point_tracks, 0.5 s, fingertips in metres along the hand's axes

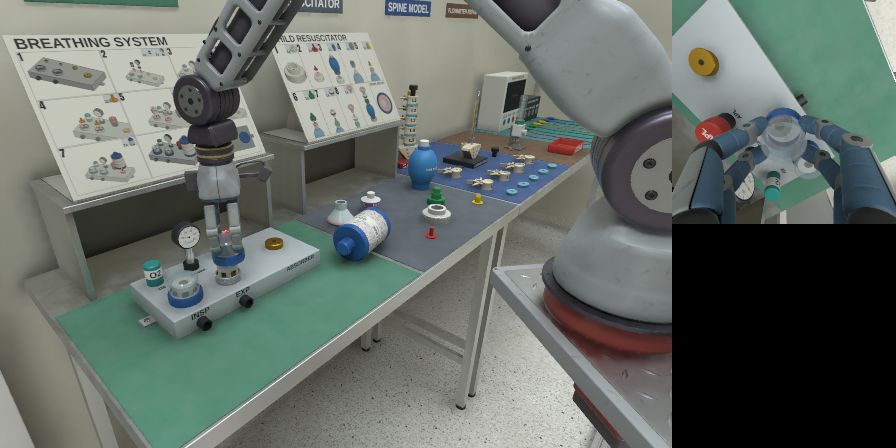R -198 30 758, 1 91 42, 23 41 -88, 32, tips 18 -24 146, 18 24 146, -18 25 146, -18 -26 146. Base. Camera 472, 0 -91 -42
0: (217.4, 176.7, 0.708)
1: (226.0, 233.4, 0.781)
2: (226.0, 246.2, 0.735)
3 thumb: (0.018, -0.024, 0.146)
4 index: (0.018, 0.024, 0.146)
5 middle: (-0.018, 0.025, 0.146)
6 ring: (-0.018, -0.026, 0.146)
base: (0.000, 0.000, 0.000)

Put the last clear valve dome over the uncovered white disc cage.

0: (215.6, 186.4, 0.720)
1: (222.9, 243.3, 0.786)
2: (224.6, 252.4, 0.754)
3 thumb: (0.019, -0.014, 0.143)
4 index: (0.018, 0.008, 0.141)
5 middle: (-0.018, 0.008, 0.141)
6 ring: (-0.018, -0.008, 0.141)
